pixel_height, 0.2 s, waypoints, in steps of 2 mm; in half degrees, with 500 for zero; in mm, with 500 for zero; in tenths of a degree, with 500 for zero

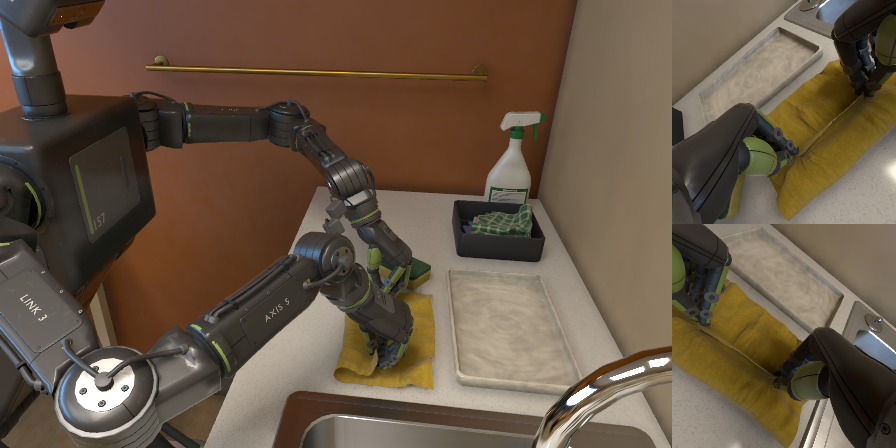R 69 541 621, -10 98 17, 99 10 6, 0, tips 13 40 125, 17 51 125, 4 50 126, -13 47 121, -28 49 109. L 86 541 762, -14 98 -13, -93 -9 34, 0, tips 14 -44 124, 26 -46 124, 4 -51 126, -13 -47 122, -28 -49 109. Base. Camera 1483, 0 46 89, 100 0 0

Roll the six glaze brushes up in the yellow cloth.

R377347470500500501500t505526489i502485494m501494497r500500500l500501500 L381295470500500501500t504478490i494510496m501508496r500500500l500500500 B500500500
